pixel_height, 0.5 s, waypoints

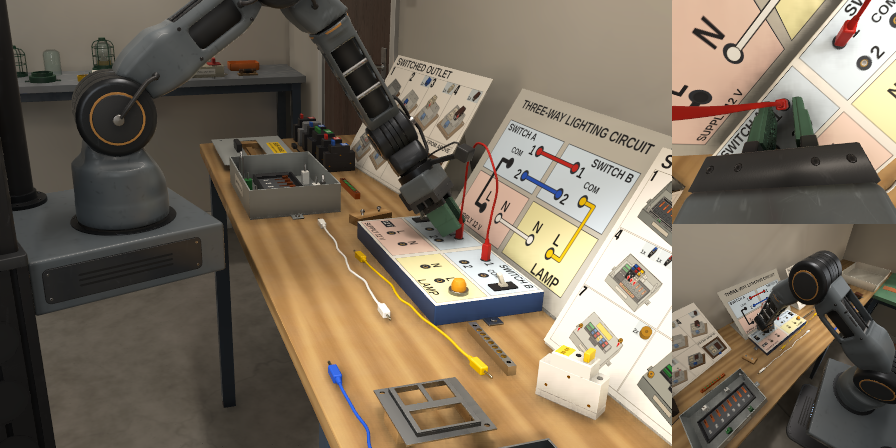R 205 433 1174, 56 79 -24, -40 0 -92, 23. Base. Camera 492, 0 35 94, 100 -1 0

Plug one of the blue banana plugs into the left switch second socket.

R433214074500500502500 B500500500
